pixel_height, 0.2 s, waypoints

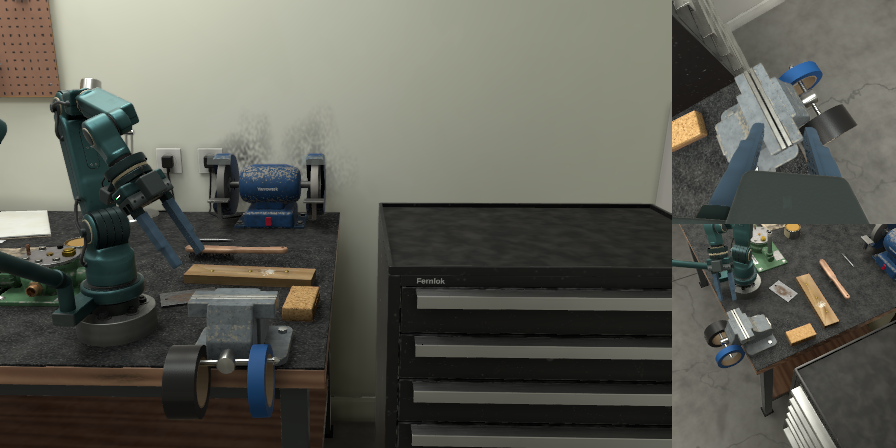R -243 306 883, 55 82 -15, -55 22 -81, 39. Camera 511, 0 28 96, 100 0 0

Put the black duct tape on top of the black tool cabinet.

R179262194535544491500
